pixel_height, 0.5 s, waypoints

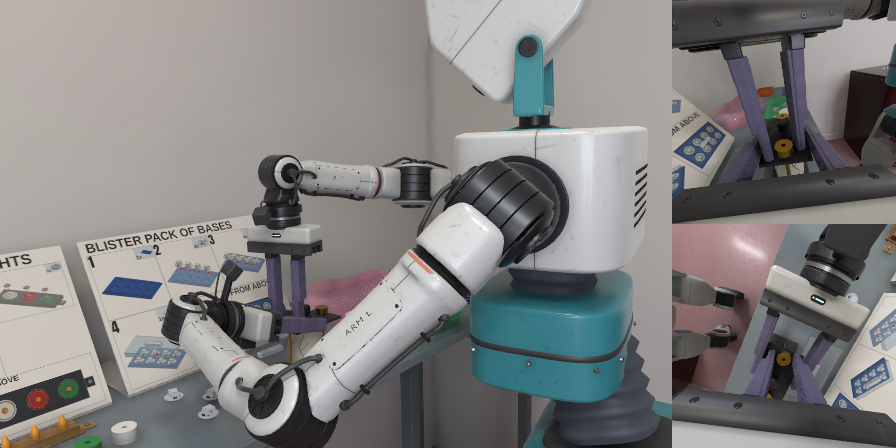R -99 313 997, 0 100 0, -89 0 45, 33. L -73 332 1025, 65 26 72, 74 0 -67, 72. Base. Camera 439, -1 15 99, 100 4 0

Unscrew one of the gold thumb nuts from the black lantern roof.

R287315125500500500477 L303320107500500500490 B500500500
